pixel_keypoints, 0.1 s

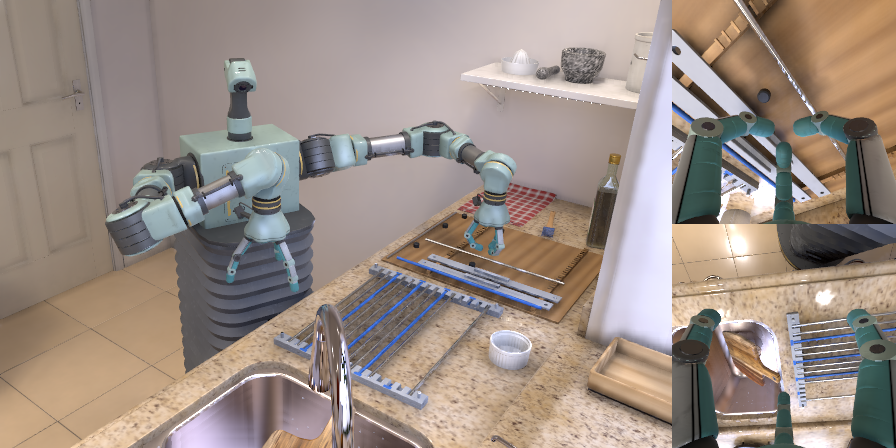R -148 105 1405, -3 90 43, 95 -10 28, 142, tips 0 -82 147, 71 41 147, -71 41 147. L 420 75 1794, -2 91 42, 68 -29 67, 23, tips 0 20 133, 17 -10 132, -17 -10 133. Base. Camera 1128, 2 -91 -42

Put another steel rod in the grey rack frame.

R431496500i500500500 L659491520655545518650552521t500499500i500500500m500500501 B500500500
